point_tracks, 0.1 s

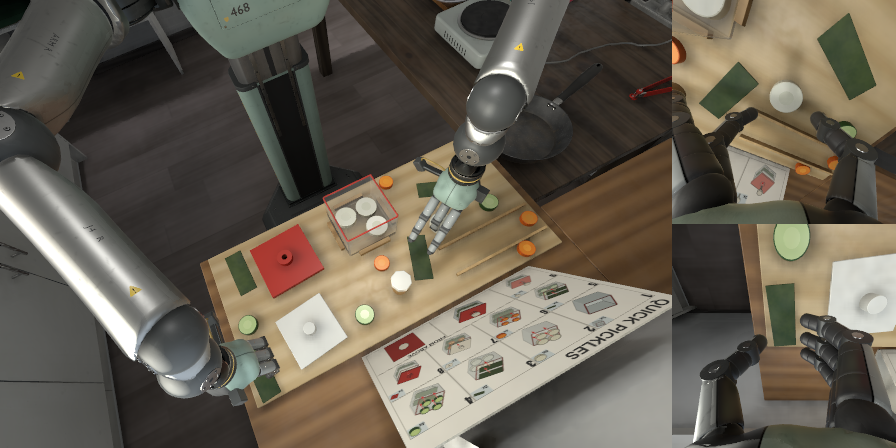R -162 278 640, 10 43 90, 85 -51 14, 38, tips 0 -29 145, 23 27 147, 0 27 147, -23 27 146. L 243 -26 745, 7 45 89, 63 -71 31, 62, tips 0 41 145, 23 -102 129, 0 -39 147, -23 -102 129. Base. Camera 761, -10 -43 -90
0: (224.4, 367.1, 0.532)
1: (235.8, 378.6, 0.636)
2: (263.1, 361.2, 0.644)
3: (0.000, -0.029, 0.145)
4: (0.023, 0.027, 0.147)
5: (0.000, 0.027, 0.147)
6: (-0.023, 0.027, 0.146)
10: (459.5, 180.6, 0.638)
11: (455.0, 198.3, 0.758)
12: (435.5, 224.3, 0.732)
13: (0.000, 0.041, 0.145)
14: (0.023, -0.102, 0.129)
15: (0.000, -0.039, 0.147)
16: (-0.023, -0.102, 0.129)
base: (0.000, 0.000, 0.000)

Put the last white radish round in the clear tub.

0: (226.4, 368.2, 0.538)
1: (237.4, 379.6, 0.641)
2: (264.2, 362.4, 0.650)
3: (0.000, -0.028, 0.145)
10: (459.5, 180.5, 0.638)
11: (455.1, 198.1, 0.758)
12: (435.4, 224.3, 0.733)
14: (0.023, -0.103, 0.130)
16: (-0.023, -0.103, 0.130)
